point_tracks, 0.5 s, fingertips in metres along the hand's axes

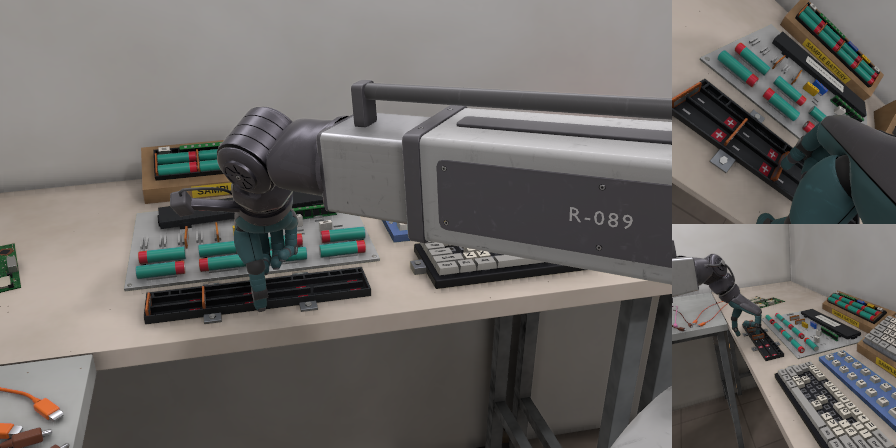R -97 81 900, 6 94 33, -15 -32 94, 29, tips 15 14 122, 15 80 123, 6 36 86, -9 31 79, -18 32 70. Base. Camera 494, -4 -89 -44
0: (248.1, 195.6, 0.861)
1: (258.3, 295.6, 0.877)
2: (256.6, 279.9, 0.923)
3 thumb: (0.015, 0.014, 0.122)
4 index: (0.015, 0.080, 0.123)
5 middle: (0.006, 0.036, 0.086)
6 ring: (-0.009, 0.031, 0.079)
7 little: (-0.018, 0.032, 0.070)
base: (0.000, 0.000, 0.000)

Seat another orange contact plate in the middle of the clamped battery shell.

0: (247.0, 189.2, 0.859)
1: (257.5, 290.1, 0.872)
2: (256.0, 274.9, 0.920)
4 index: (0.014, 0.084, 0.122)
5 middle: (0.007, 0.036, 0.086)
6 ring: (-0.009, 0.031, 0.078)
7 little: (-0.017, 0.032, 0.070)
